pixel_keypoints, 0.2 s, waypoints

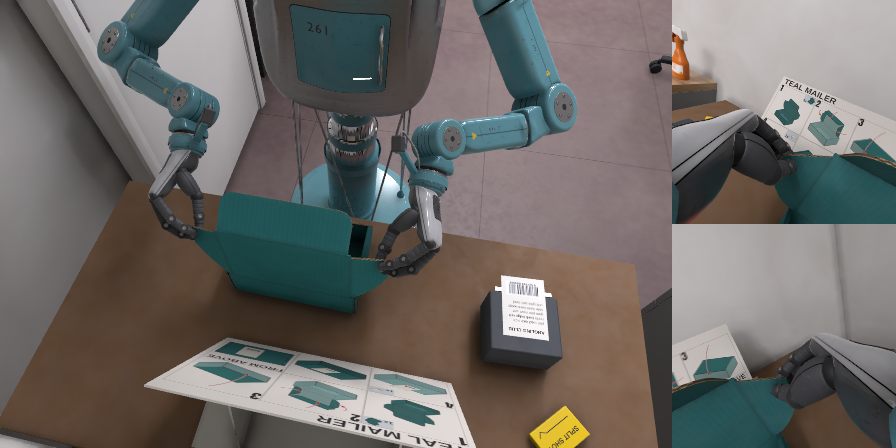R -242 9 808, 48 88 3, -84 47 -28, 0, tips 14 39 123, 20 51 124, 5 55 126. L 78 63 765, -72 67 20, -53 -71 46, 0, tips 15 -38 123, 20 -50 124, 4 -54 126. Base. Camera 878, -3 -53 -85

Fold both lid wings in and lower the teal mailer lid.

R344400514375493507365500509t504517493i499490495m500488494 L588457524535535513544547515t503482493i499510495m500511494 B500500500
